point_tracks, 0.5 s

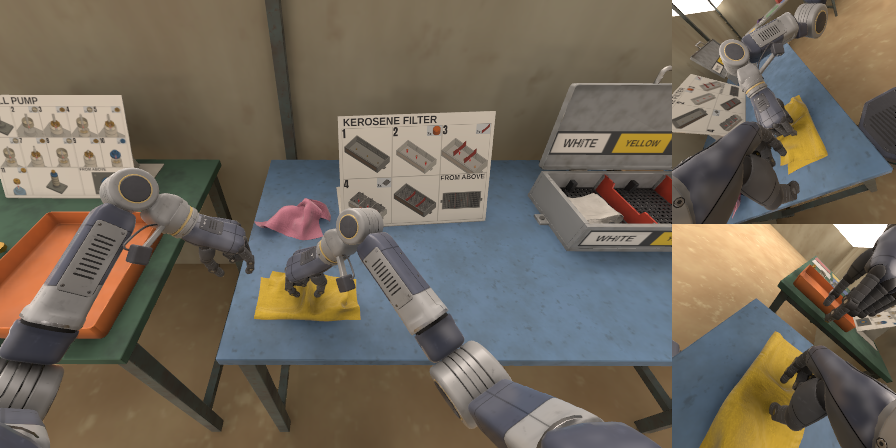R -69 159 688, 0 70 71, -100 0 0, 19, tips 15 22 125, 15 68 125, 7 44 74, -10 40 66, -21 39 60. L -209 95 614, 0 71 71, -99 9 -10, 25, tips 15 -19 124, 15 -75 126, 6 -43 74, -10 -40 66, -21 -39 60. Base. Head 0 45. Camera 616, 0 -70 -71
0: (300.7, 260.1, 0.602)
1: (313.5, 292.0, 0.688)
2: (296.5, 292.1, 0.688)
3: (0.015, 0.022, 0.125)
4: (0.015, 0.068, 0.125)
5: (0.007, 0.044, 0.074)
6: (-0.010, 0.040, 0.066)
7: (-0.021, 0.039, 0.060)
10: (217.3, 228.9, 0.529)
11: (222.0, 270.6, 0.612)
12: (244.6, 268.1, 0.616)
13: (0.015, -0.019, 0.124)
14: (0.015, -0.075, 0.126)
15: (0.006, -0.043, 0.074)
16: (-0.010, -0.040, 0.066)
17: (-0.021, -0.039, 0.060)
base: (0.000, 0.000, 0.000)
head: (-0.002, 0.786)

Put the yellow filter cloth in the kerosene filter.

0: (300.9, 260.8, 0.604)
1: (309.4, 292.7, 0.689)
2: (300.7, 292.7, 0.689)
3: (0.016, 0.030, 0.125)
4: (0.016, 0.059, 0.125)
5: (0.007, 0.044, 0.073)
10: (217.4, 229.0, 0.529)
11: (222.1, 270.6, 0.612)
12: (244.6, 268.2, 0.617)
14: (0.014, -0.074, 0.125)
